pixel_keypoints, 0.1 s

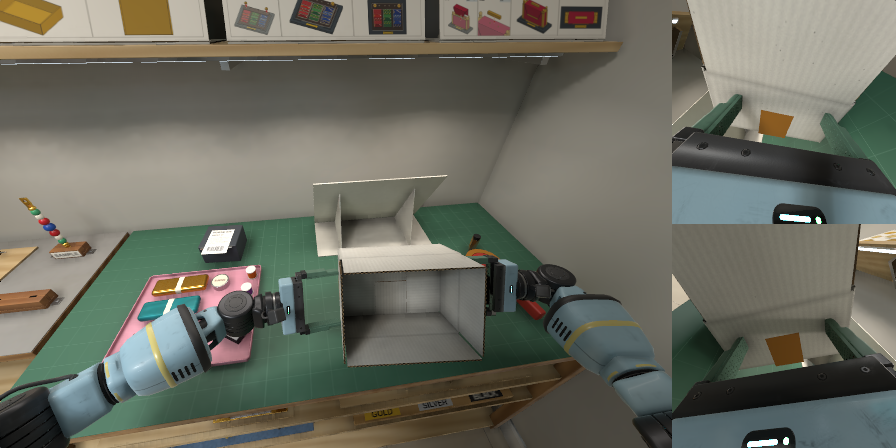R 288 146 585, -100 3 8, -4 -99 -13, 108. L -5 170 571, 96 -8 28, 5 99 12, 110. Base. Camera 626, 0 -78 -62

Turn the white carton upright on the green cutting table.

R671589495619632487614556518 L449620489503648480500568511 B500500500
